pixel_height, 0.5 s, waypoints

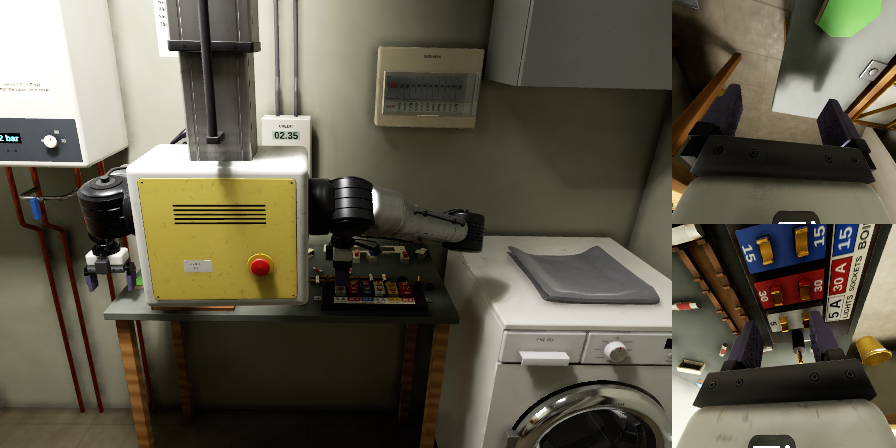R 31 637 1184, 0 100 0, 1 0 -100, 58. L -612 643 1119, 0 100 0, 100 0 6, 94. Base. Camera 698, 1 37 93, 100 -2 0

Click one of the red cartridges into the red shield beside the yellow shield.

R349257061499509500490 L112283055 B500500500
